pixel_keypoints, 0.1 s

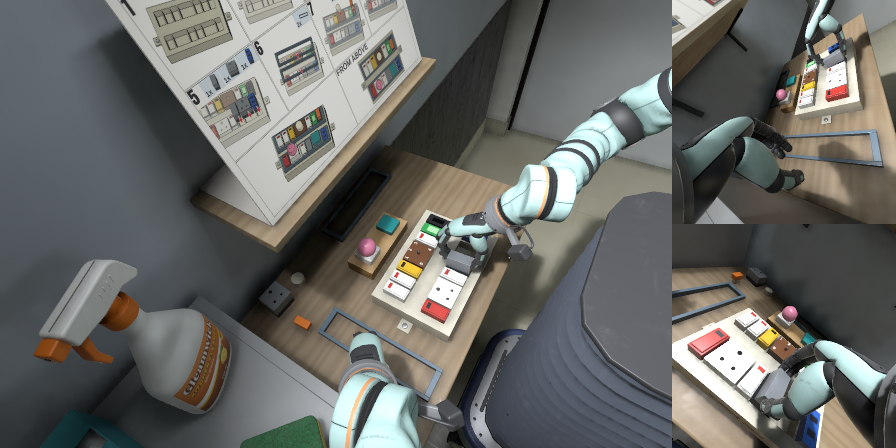R 230 63 674, 12 73 67, -81 -31 49, 40, tips 13 13 104, 17 65 105, 4 66 105. L 54 211 527, 13 60 79, 19 76 -62, 27, tips 13 -20 104, 18 -59 106, 3 -60 106. Base. Camera 671, -14 -60 -79

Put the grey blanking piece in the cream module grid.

R629475504633554511610541500t501521496i500486498m500492499 L530672500t500500500i499499500m500500500
